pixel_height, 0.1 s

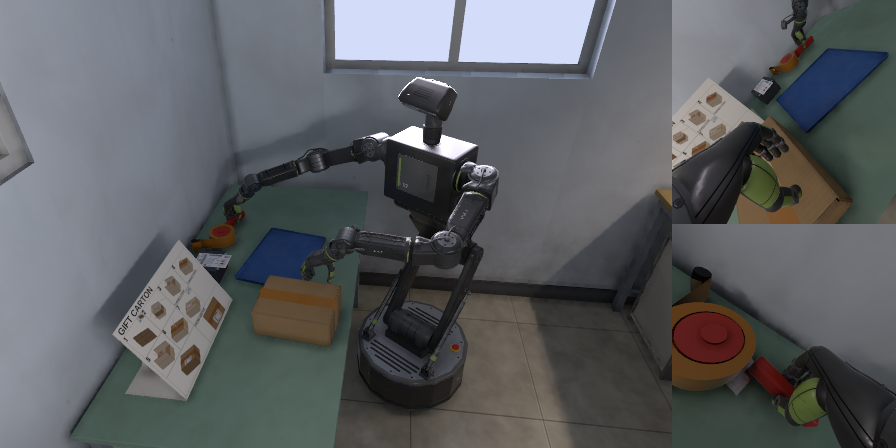R -473 1145 1708, -1 100 0, -97 -1 24, 15, tips 17 34 123, 18 65 125, 4 63 124, -13 60 121, -27 63 110. L -68 1023 1176, -1 100 0, 88 0 -47, 50, tips 15 -14 124, 21 -79 126, 4 -79 125, -12 -80 122, -27 -82 110. Base. Camera 1177, -1 57 82, 100 1 0

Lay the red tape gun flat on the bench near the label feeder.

R229219033500482500485t502539478i502471487m501491496r501497498l500500500 L319276154500500500501t500500500i500500500m500500501r500500500l500500500 B500500500
